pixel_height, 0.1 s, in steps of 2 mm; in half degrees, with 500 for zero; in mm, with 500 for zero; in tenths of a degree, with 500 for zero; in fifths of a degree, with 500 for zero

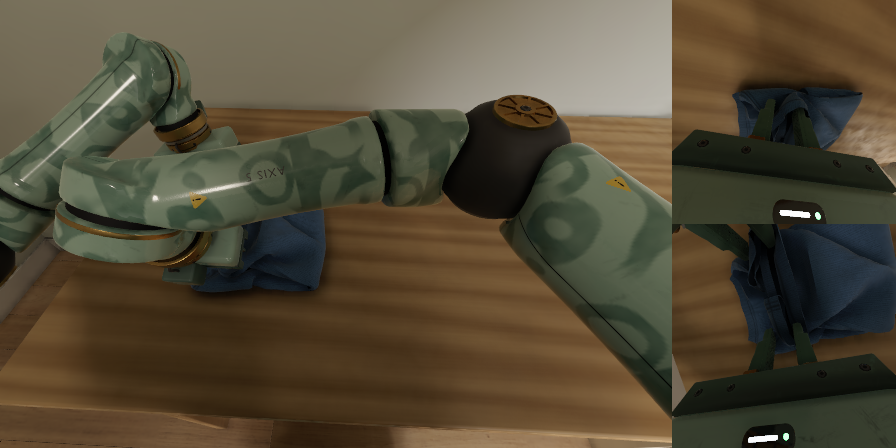R -170 349 225, -6 93 37, 100 7 -2, 26. L -179 348 342, 23 97 -8, 97 -24 -2, 26. Base. Head 3 50. Camera 1200, 0 77 64, 100 0 0

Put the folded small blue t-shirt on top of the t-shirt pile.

R216258426500500501500 L229201426500500507500 B500500500 E499499
